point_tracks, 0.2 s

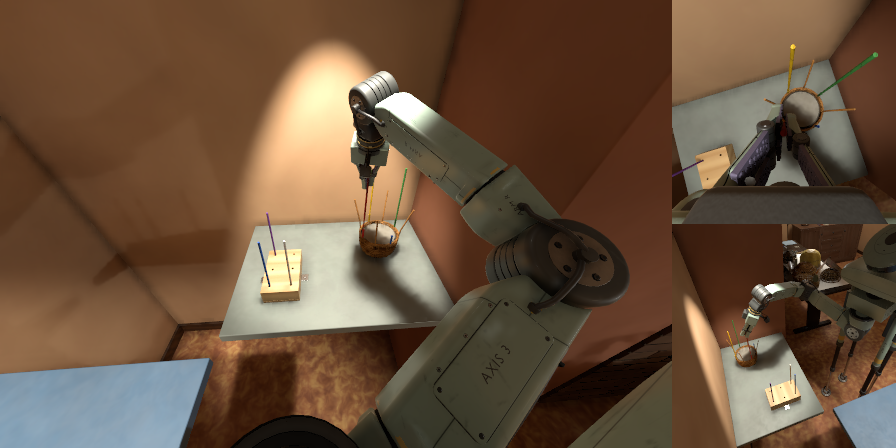R 91 -124 629, 9 42 90, 97 15 -17, 3. Base. Head -24 38. Camera 577, 0 -79 -62
0: (369.3, 148.0, 0.520)
1: (363.2, 178.5, 0.631)
2: (371.5, 179.5, 0.627)
base: (0.000, 0.000, 0.000)
head: (-0.422, 0.668)

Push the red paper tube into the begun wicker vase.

0: (369.3, 153.5, 0.529)
1: (363.9, 182.8, 0.639)
2: (370.9, 183.6, 0.635)
